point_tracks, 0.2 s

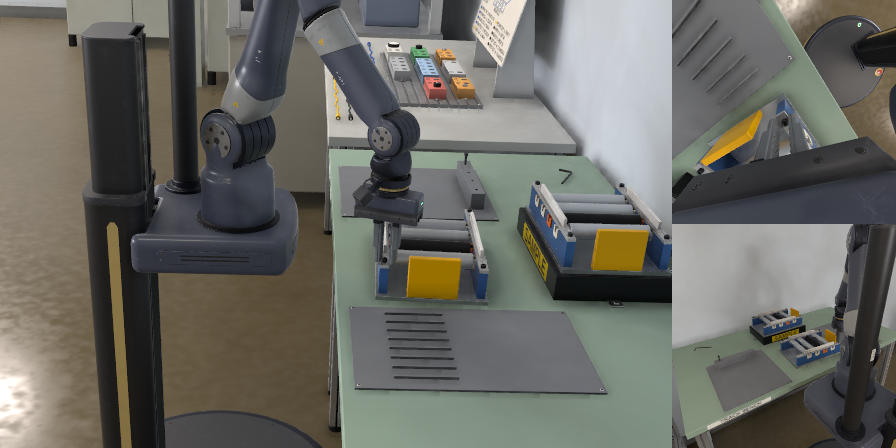R 88 55 1590, -4 92 40, -94 -16 29, 15. Base. Camera 756, 4 -92 -40
0: (389.0, 190.5, 1.543)
1: (394.5, 255.9, 1.585)
2: (375.2, 252.4, 1.595)
base: (0.000, 0.000, 0.000)

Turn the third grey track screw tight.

0: (388.8, 190.6, 1.543)
1: (394.5, 253.8, 1.593)
2: (374.9, 254.5, 1.587)
